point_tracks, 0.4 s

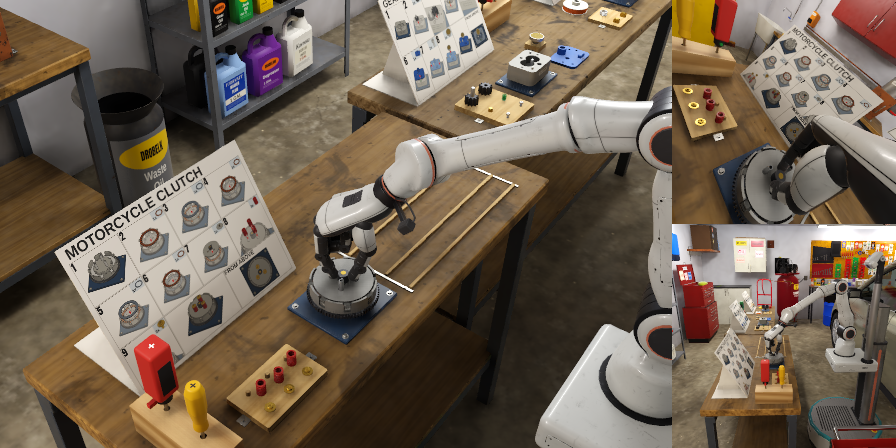R 11 91 1472, -1 77 64, -99 -11 11, 7, tips 22 44 177, 22 82 178, 10 64 89, -14 61 79, -31 59 73. Base. Camera 1108, 0 -76 -65
0: (342.1, 222.1, 1.395)
1: (347.9, 270.8, 1.470)
2: (333.9, 269.2, 1.473)
3: (0.022, 0.044, 0.177)
4: (0.022, 0.082, 0.178)
5: (0.010, 0.064, 0.089)
6: (-0.014, 0.061, 0.079)
7: (-0.031, 0.059, 0.073)
base: (0.000, 0.000, 0.000)

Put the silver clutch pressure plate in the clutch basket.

0: (342.0, 222.2, 1.397)
1: (348.9, 271.0, 1.471)
2: (332.7, 269.1, 1.475)
3: (0.022, 0.041, 0.177)
4: (0.022, 0.086, 0.179)
